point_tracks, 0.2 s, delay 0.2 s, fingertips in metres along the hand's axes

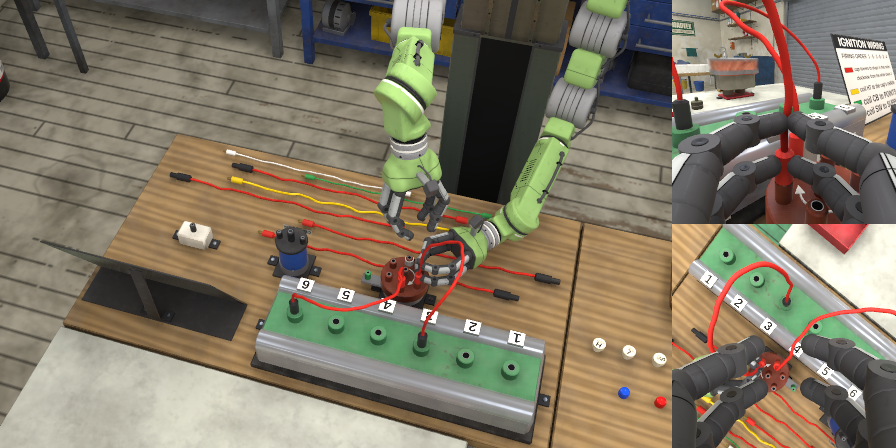R 136 -1 1315, 12 79 61, -92 31 -22, 25, tips 18 -21 147, 18 20 147, -18 20 147, -18 -21 147. L 181 93 1572, -85 41 -34, -53 -66 53, 0, tips 19 9 145, 18 -5 144, -18 -9 145, -18 11 145. Base. Camera 2252, -2 -61 -79
0: (409.7, 164.3, 1.242)
1: (426.0, 218.1, 1.320)
2: (402.2, 226.4, 1.310)
3 thumb: (0.018, -0.021, 0.147)
4 index: (0.018, 0.020, 0.147)
5 middle: (-0.018, 0.020, 0.147)
6 ring: (-0.018, -0.021, 0.147)
10: (468.5, 243.8, 1.613)
11: (419.9, 264.9, 1.577)
12: (425.7, 271.6, 1.567)
13 thumb: (0.019, 0.009, 0.145)
14 index: (0.018, -0.005, 0.144)
15 middle: (-0.018, -0.009, 0.145)
16 ring: (-0.018, 0.011, 0.145)
base: (0.000, 0.000, 0.000)

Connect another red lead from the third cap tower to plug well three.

0: (408.9, 166.5, 1.241)
1: (425.4, 220.1, 1.319)
2: (401.5, 228.5, 1.309)
5 middle: (-0.018, 0.021, 0.147)
10: (467.8, 244.8, 1.613)
11: (419.1, 266.8, 1.579)
12: (424.9, 273.5, 1.569)
13 thumb: (0.019, -0.030, 0.113)
14 index: (0.018, 0.042, 0.095)
15 middle: (-0.018, 0.043, 0.093)
16 ring: (-0.018, -0.042, 0.092)
